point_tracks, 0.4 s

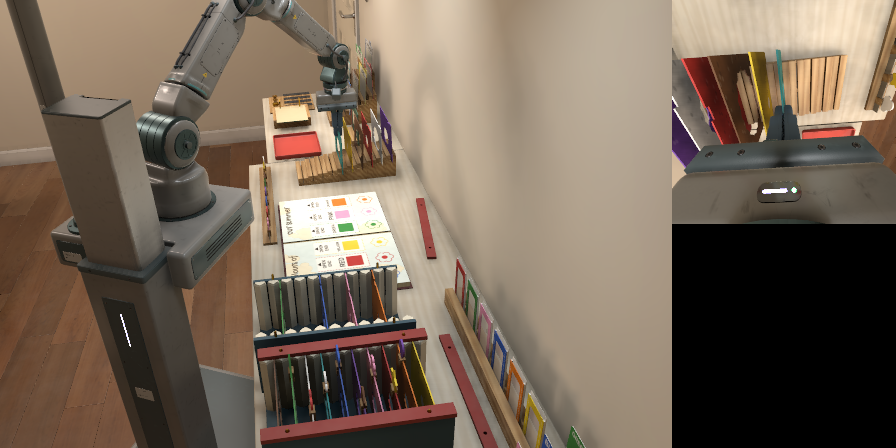R 5 -271 1817, 5 85 52, -99 11 -8, 1. Base. Camera 847, -5 -85 -52
0: (334.6, 90.7, 1.755)
1: (340.4, 130.0, 1.818)
2: (333.2, 130.7, 1.816)
base: (0.000, 0.000, 0.000)

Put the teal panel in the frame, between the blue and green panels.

0: (334.3, 71.2, 1.705)
1: (340.1, 112.2, 1.768)
2: (333.1, 112.9, 1.767)
